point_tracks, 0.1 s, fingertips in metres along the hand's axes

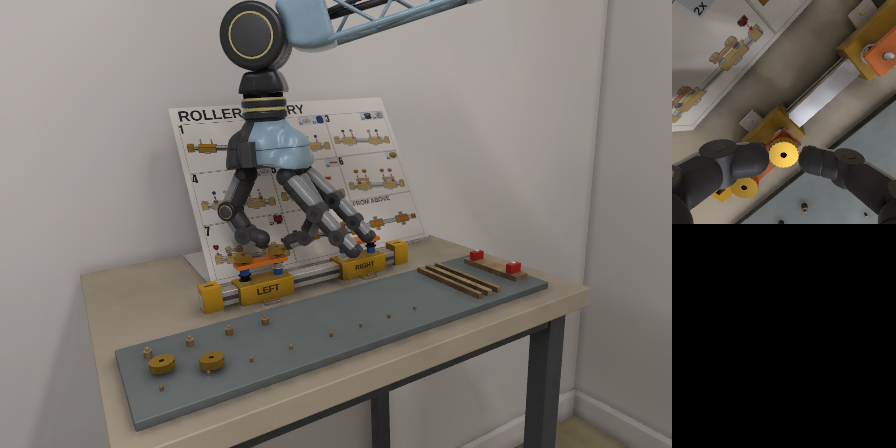R -84 31 691, 6 97 25, 95 2 -31, 22, tips 0 -24 158, 30 125 157, 0 22 160, -30 122 160. Camera 272, -5 -97 -26
0: (268.2, 160.3, 0.662)
1: (262.6, 243.9, 0.698)
2: (289.5, 245.0, 0.685)
3 thumb: (0.000, -0.024, 0.158)
4 index: (0.030, 0.125, 0.157)
5 middle: (0.000, 0.022, 0.160)
6 ring: (-0.030, 0.122, 0.160)

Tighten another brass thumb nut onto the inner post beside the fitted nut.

0: (268.8, 160.5, 0.661)
1: (263.5, 244.0, 0.698)
2: (289.2, 245.3, 0.685)
3 thumb: (0.000, -0.022, 0.158)
5 middle: (0.000, 0.021, 0.160)
6 ring: (-0.030, 0.126, 0.156)
